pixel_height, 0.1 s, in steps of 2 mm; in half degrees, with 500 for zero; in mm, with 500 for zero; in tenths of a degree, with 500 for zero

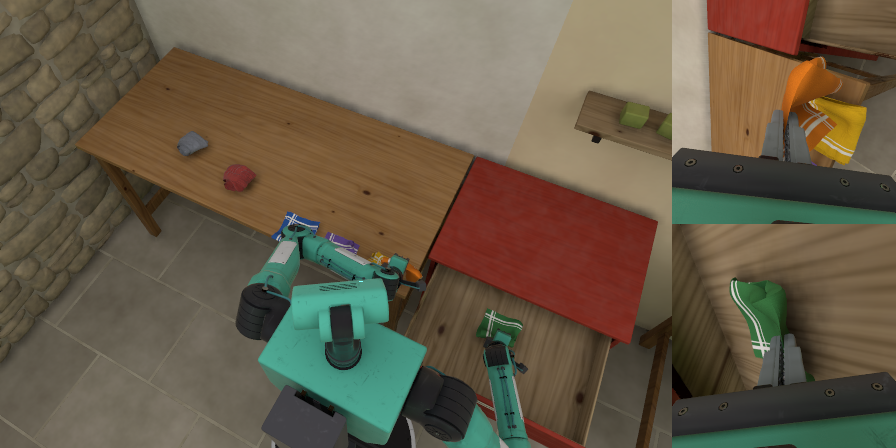R 510 1709 553, 29 78 55, -36 62 -69, 3. L 159 1396 691, 34 70 63, -32 71 -63, 4. Base. Camera 2385, -3 85 52, 100 4 0

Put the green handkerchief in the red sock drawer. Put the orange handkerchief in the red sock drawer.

R496341333501500499497 L401265495500500500502 B500500500
